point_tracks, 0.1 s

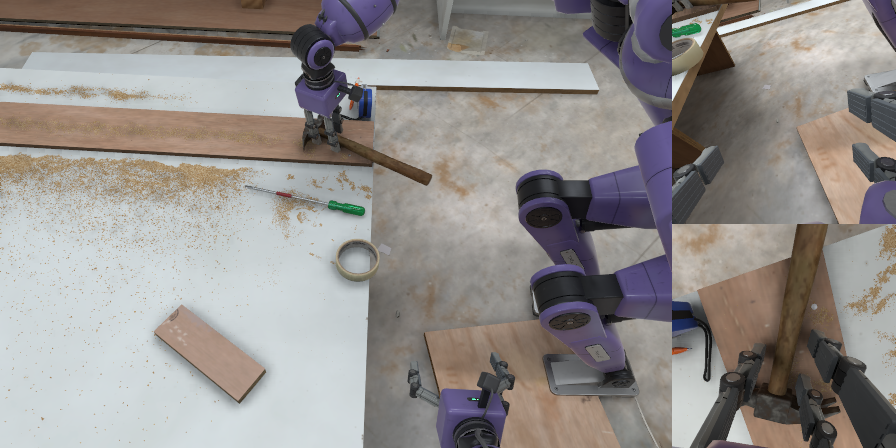R -11 -217 1189, 14 53 84, -53 75 -38, 42. L 210 259 902, 2 -34 94, 100 5 0, 128. Camera 1194, 1 -59 -81
0: (322.3, 94.6, 1.089)
1: (337.5, 123.2, 1.201)
2: (323.4, 141.1, 1.177)
10: (466.4, 412.7, 0.789)
11: (492.2, 368.7, 0.902)
12: (410.4, 364.2, 0.902)

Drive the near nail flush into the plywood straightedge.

0: (322.2, 93.9, 1.088)
1: (337.5, 122.6, 1.200)
2: (323.4, 140.5, 1.176)
10: (466.4, 412.7, 0.789)
11: (492.2, 368.7, 0.902)
12: (410.3, 364.2, 0.902)
